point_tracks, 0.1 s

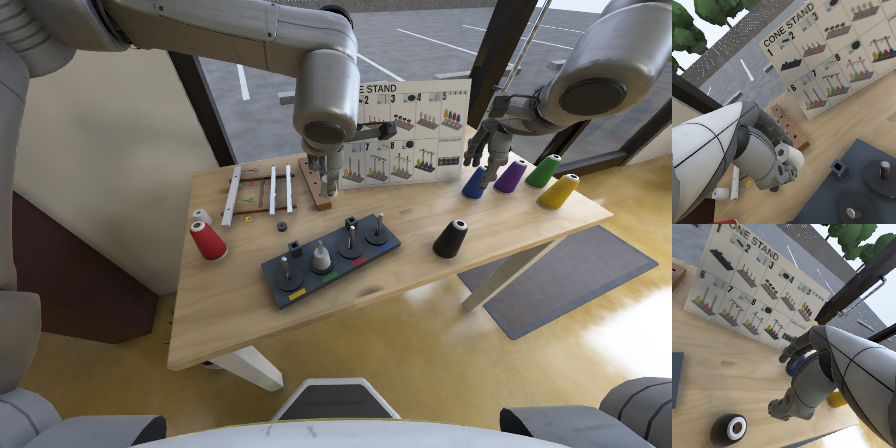R 294 -111 466, 1 67 75, 16 -74 66, 60, tips 12 12 134, 26 89 136, 7 89 135, -11 43 71. L -15 -91 493, 1 65 76, 20 74 -64, 28, tips 15 -27 134, 26 -70 136, 7 -72 135, -11 -46 60. Base. Camera 476, 0 -67 -74
0: (509.2, 109.4, 0.377)
1: (481.5, 181.5, 0.440)
2: (471.6, 158.9, 0.493)
3: (0.012, 0.012, 0.134)
4: (0.026, 0.089, 0.136)
5: (0.007, 0.089, 0.135)
6: (-0.011, 0.043, 0.071)
10: (326.2, 128.7, 0.403)
11: (330.3, 188.7, 0.478)
12: (326.5, 175.1, 0.509)
13: (0.015, -0.027, 0.134)
14: (0.026, -0.070, 0.136)
15: (0.007, -0.072, 0.135)
16: (-0.011, -0.046, 0.060)
base: (0.000, 0.000, 0.000)

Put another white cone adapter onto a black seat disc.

0: (509.2, 109.5, 0.376)
1: (481.5, 181.6, 0.440)
2: (471.5, 159.0, 0.493)
3: (0.012, 0.013, 0.134)
10: (344.3, 135.9, 0.370)
11: (344.2, 196.9, 0.449)
12: (340.7, 186.5, 0.471)
13: (0.016, -0.036, 0.132)
14: (0.025, -0.064, 0.134)
15: (0.007, -0.069, 0.134)
16: (-0.011, -0.047, 0.061)
